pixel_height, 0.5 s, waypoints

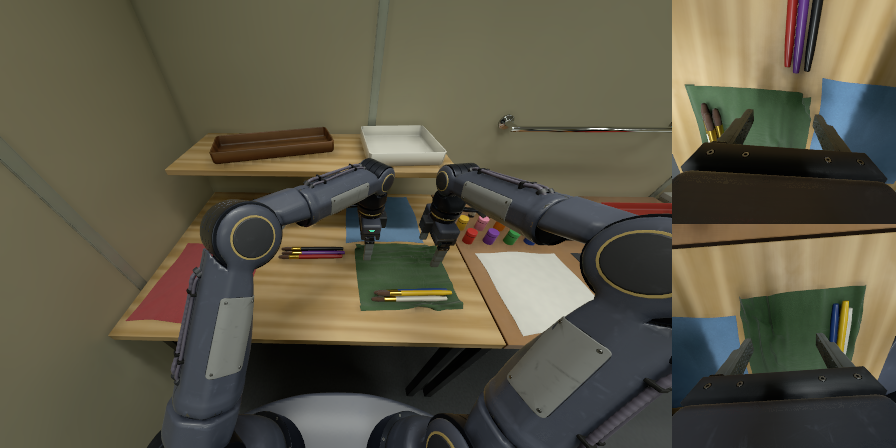R 262 477 421, 0 100 0, 1 0 -100, 91. L 86 484 448, 0 100 0, 0 0 100, 86. Base. Head 0 42. Camera 549, 0 67 74, 100 0 0

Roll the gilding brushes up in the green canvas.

R428256077500500500490 L348238078500500500490 B500500500 E500500
